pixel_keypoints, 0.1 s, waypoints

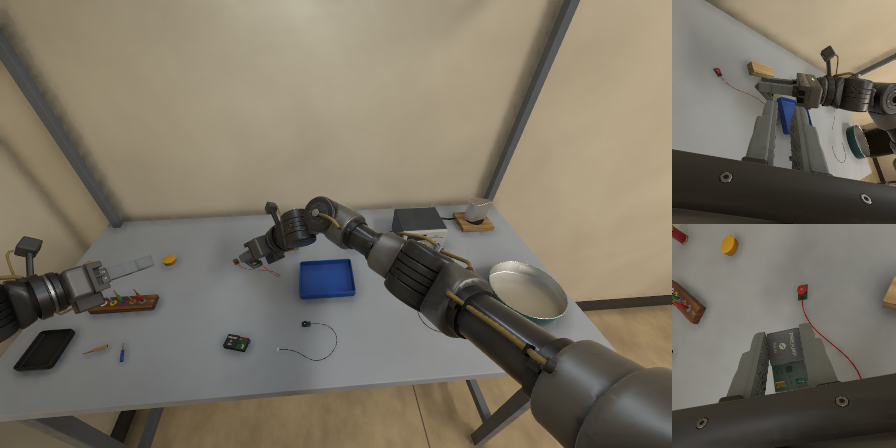R -232 85 768, -71 36 61, 58 -21 79, 29. L -369 76 547, 55 -24 80, 76 -26 -59, 14. Camera 647, 0 -76 -65

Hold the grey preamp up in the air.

R447516506417538521424536491 L254582552332549548326558544
